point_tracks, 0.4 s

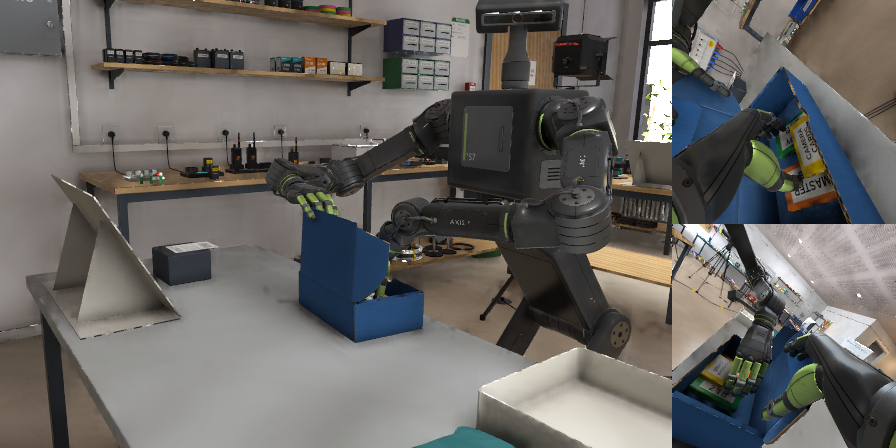R -26 19 1212, 24 92 -32, 43 -39 -81, 93, tips 15 -7 125, 21 101 126, 4 100 125, -13 101 122, -30 99 105. L 55 156 1177, -22 97 9, 56 20 -80, 76, tips 14 -3 125, 21 -93 125, 4 -93 125, -13 -94 122, -28 -94 107. Base. Camera 1202, 1 -98 -20
0: (310.4, 181.7, 1.250)
1: (312.5, 241.5, 1.258)
2: (334.1, 221.4, 1.166)
3: (0.015, -0.007, 0.125)
4: (0.021, 0.101, 0.126)
5: (0.004, 0.100, 0.125)
6: (-0.013, 0.101, 0.122)
7: (-0.030, 0.099, 0.105)
10: (374.5, 242.0, 1.166)
11: (375.6, 305.2, 1.139)
12: (347.9, 291.0, 1.215)
13: (0.014, -0.003, 0.125)
14: (0.021, -0.093, 0.125)
15: (0.004, -0.093, 0.125)
16: (-0.013, -0.094, 0.122)
17: (-0.028, -0.094, 0.107)
base: (0.000, 0.000, 0.000)

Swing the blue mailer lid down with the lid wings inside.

0: (310.7, 181.8, 1.251)
1: (312.7, 241.5, 1.258)
2: (334.2, 221.5, 1.167)
3: (0.015, -0.007, 0.124)
4: (0.021, 0.100, 0.126)
6: (-0.016, 0.101, 0.121)
7: (-0.026, 0.101, 0.105)
10: (374.4, 250.1, 1.170)
11: (376.0, 313.5, 1.141)
12: (347.6, 298.4, 1.220)
13: (0.015, 0.000, 0.125)
